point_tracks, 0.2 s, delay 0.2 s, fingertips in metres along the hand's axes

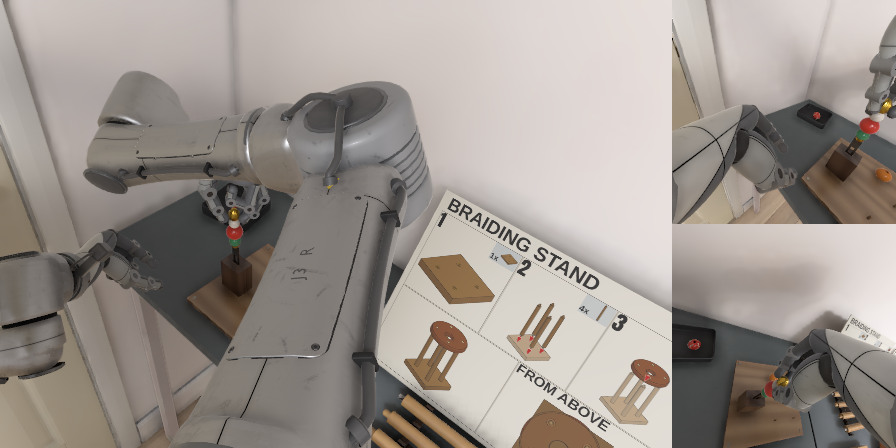R -162 -17 827, -10 74 67, 93 -18 33, 12, tips 16 37 134, 26 65 135, 6 66 135, -11 47 60. L -293 78 843, 53 41 74, 40 64 -65, 15, tips 15 -29 134, 16 -73 136, 7 -47 80, -11 -43 71. Base. Camera 737, 10 -74 -67
0: (228.6, 148.3, 0.747)
1: (221.3, 214.1, 0.821)
2: (241.8, 210.5, 0.832)
3 thumb: (0.016, 0.037, 0.134)
4 index: (0.026, 0.065, 0.135)
5 middle: (0.006, 0.066, 0.135)
6 ring: (-0.011, 0.047, 0.060)
10: (84.7, 243.0, 0.754)
11: (153.2, 279.7, 0.832)
12: (149.3, 264.2, 0.854)
13 thumb: (0.015, -0.029, 0.134)
14 index: (0.016, -0.073, 0.136)
15 middle: (0.007, -0.047, 0.080)
16 ring: (-0.011, -0.043, 0.071)
base: (0.000, 0.000, 0.000)

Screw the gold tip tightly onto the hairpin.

0: (230.0, 148.5, 0.745)
1: (226.4, 220.7, 0.810)
2: (237.8, 205.1, 0.840)
3 thumb: (0.016, 0.033, 0.134)
4 index: (0.026, 0.069, 0.135)
5 middle: (0.006, 0.070, 0.136)
6 ring: (-0.011, 0.044, 0.067)
10: (85.0, 242.8, 0.754)
11: (153.6, 279.6, 0.831)
12: (149.6, 264.0, 0.854)
14 index: (0.016, -0.074, 0.136)
base: (0.000, 0.000, 0.001)
